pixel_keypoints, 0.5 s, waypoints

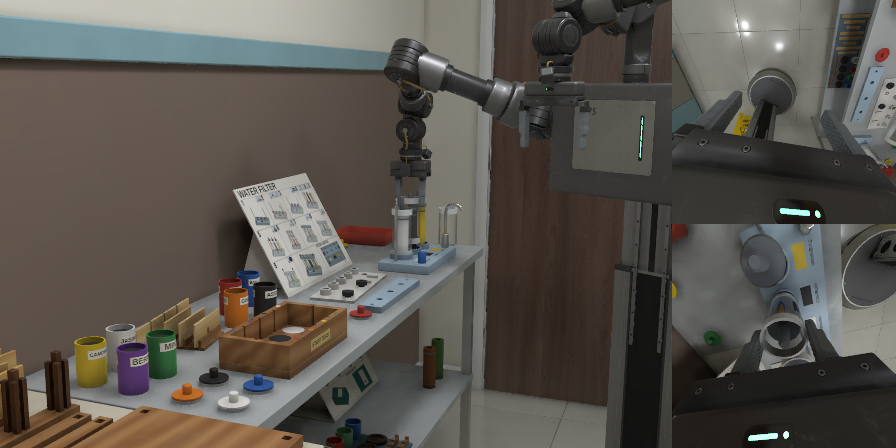R 219 -68 2411, 1 98 17, 90 7 -44, 57. L 437 -165 1656, 0 99 17, -79 -10 61, 110. Base. Camera 528, 0 -99 -17

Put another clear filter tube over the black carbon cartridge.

R573413502563473500583474502 L716287500684375500745379500 B500500501
